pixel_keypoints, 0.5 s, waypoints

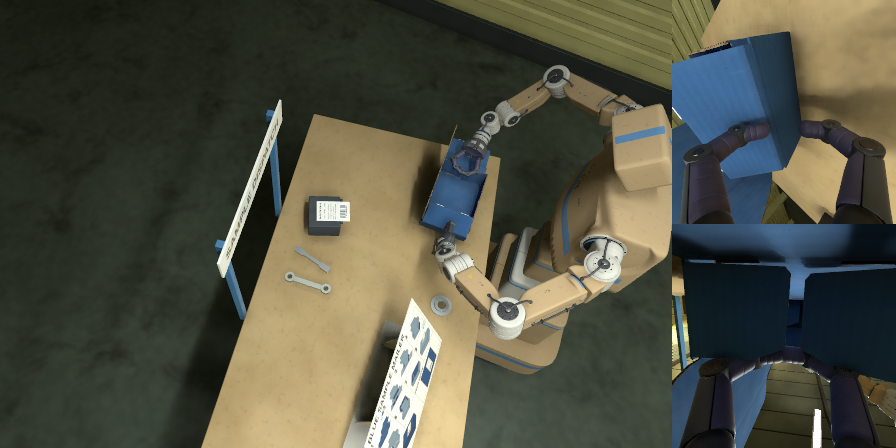R 450 -180 1967, -53 83 -20, 85 50 -17, 0, tips 0 -7 129, 0 3 130. L 365 33 1861, 11 -34 93, -42 83 35, 28, tips 0 23 130, 0 -22 130. Base. Camera 2525, 6 -45 -89

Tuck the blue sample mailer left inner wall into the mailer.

R638388505619425505625431504t500515489i500477481 L612509509605506510613484510t500500500i500500500 B500500500
